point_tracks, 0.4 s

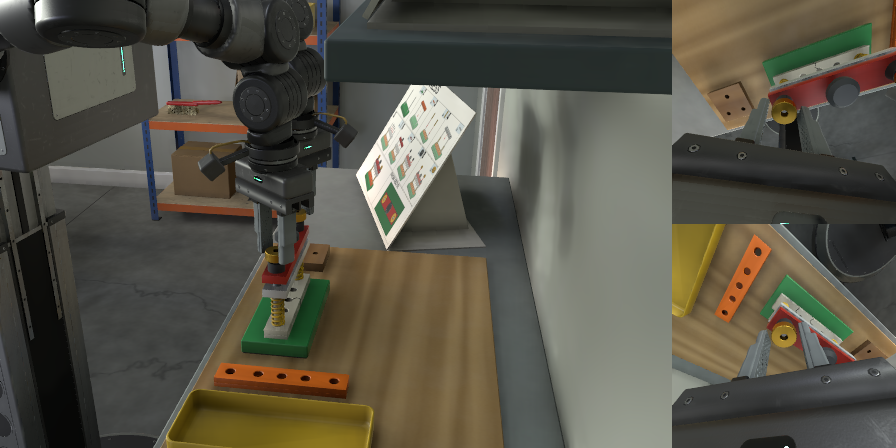R -82 34 972, 0 91 40, -67 -30 68, 37. L -60 -21 1100, -1 91 40, -64 31 -70, 37. Base. Camera 588, 1 -92 -40
0: (272.0, 164.2, 0.924)
1: (287.7, 254.6, 0.953)
2: (262.3, 241.0, 0.992)
10: (294.6, 134.2, 1.051)
11: (283.0, 214.8, 1.080)
12: (308.3, 204.0, 1.120)
base: (0.000, 0.000, 0.000)

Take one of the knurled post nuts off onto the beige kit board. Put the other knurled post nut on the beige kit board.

0: (272.5, 164.0, 0.924)
1: (287.5, 252.8, 0.958)
2: (262.9, 242.6, 0.986)
10: (294.9, 134.0, 1.051)
11: (288.0, 213.5, 1.084)
12: (303.9, 205.0, 1.115)
